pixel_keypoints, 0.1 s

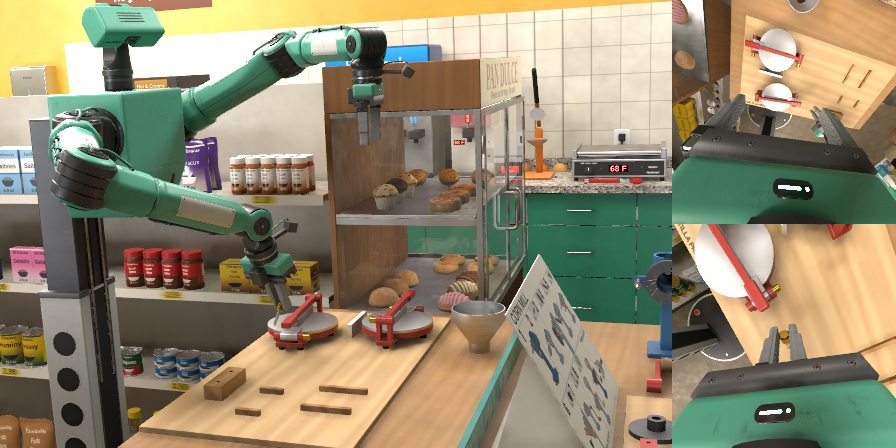R -118 172 1889, 28 84 46, 80 6 -60, 15. L 78 -196 1956, 5 98 18, -25 19 -95, 110. Camera 651, -5 -98 -18

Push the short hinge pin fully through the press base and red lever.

R442538526453609516459611520 L531290500527374500539366500
